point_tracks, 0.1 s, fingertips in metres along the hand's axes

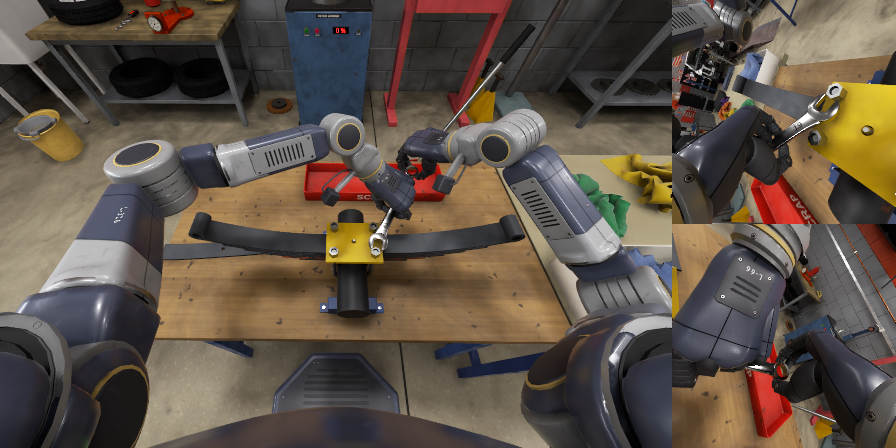R 182 -127 598, 7 30 95, -72 -65 26, 20, tips 15 28 124, 24 64 125, 7 62 125, -10 43 56, -22 41 51. L 130 -26 595, 15 34 93, -86 -42 29, 0, tips 18 -42 106, 19 -53 107, 6 -45 63, -10 -43 56, -22 -42 51. Base. Head 0 56. Camera 644, 0 -56 -83
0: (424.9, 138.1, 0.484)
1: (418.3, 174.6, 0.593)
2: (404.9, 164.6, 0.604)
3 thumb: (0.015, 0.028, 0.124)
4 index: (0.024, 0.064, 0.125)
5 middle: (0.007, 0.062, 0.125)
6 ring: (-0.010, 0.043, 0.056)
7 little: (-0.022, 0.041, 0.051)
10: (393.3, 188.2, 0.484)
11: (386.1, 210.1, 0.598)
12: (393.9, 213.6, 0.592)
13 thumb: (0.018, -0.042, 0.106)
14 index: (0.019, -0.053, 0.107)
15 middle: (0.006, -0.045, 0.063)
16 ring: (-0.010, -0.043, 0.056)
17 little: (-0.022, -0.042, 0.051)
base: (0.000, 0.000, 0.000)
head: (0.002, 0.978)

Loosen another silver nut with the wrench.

0: (423.9, 139.0, 0.484)
1: (414.9, 173.6, 0.594)
2: (406.6, 167.3, 0.601)
3 thumb: (0.016, 0.039, 0.121)
4 index: (0.023, 0.059, 0.124)
5 middle: (0.007, 0.059, 0.123)
6 ring: (-0.010, 0.043, 0.055)
7 little: (-0.021, 0.041, 0.051)
10: (392.4, 189.2, 0.482)
11: (385.4, 211.1, 0.596)
12: (393.2, 214.5, 0.590)
13 thumb: (0.019, -0.047, 0.103)
14 index: (0.020, -0.048, 0.105)
16 ring: (-0.011, -0.043, 0.056)
17 little: (-0.021, -0.041, 0.051)
